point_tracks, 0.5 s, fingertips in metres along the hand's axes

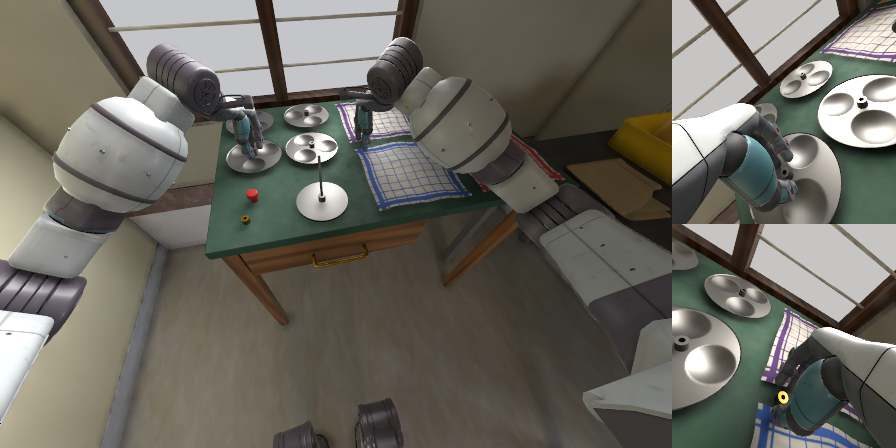R 85 -260 687, 0 59 81, -7 -81 59, 28, tips 21 33 153, 34 82 154, 9 82 154. L -240 -218 643, 1 59 81, -2 81 -59, 28, tips 21 -34 153, 34 -82 155, 9 -82 155. Base. Head -14 54. Camera 1228, 0 -59 -81
0: (367.3, 97.4, 0.590)
1: (363.8, 142.9, 0.673)
2: (361.6, 133.7, 0.701)
3 thumb: (0.021, 0.033, 0.153)
4 index: (0.034, 0.082, 0.154)
5 middle: (0.009, 0.082, 0.154)
10: (236.2, 104.8, 0.546)
11: (249.4, 152.4, 0.629)
12: (253.4, 142.2, 0.657)
13 thumb: (0.021, -0.034, 0.153)
14 index: (0.034, -0.082, 0.155)
15 middle: (0.009, -0.082, 0.155)
base: (0.000, 0.000, 0.000)
head: (-0.239, 0.941)

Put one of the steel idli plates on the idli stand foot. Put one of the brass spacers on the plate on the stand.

0: (367.1, 99.3, 0.594)
1: (363.7, 144.3, 0.677)
2: (361.5, 135.1, 0.705)
10: (236.3, 106.1, 0.548)
11: (249.4, 153.3, 0.631)
12: (253.4, 143.1, 0.659)
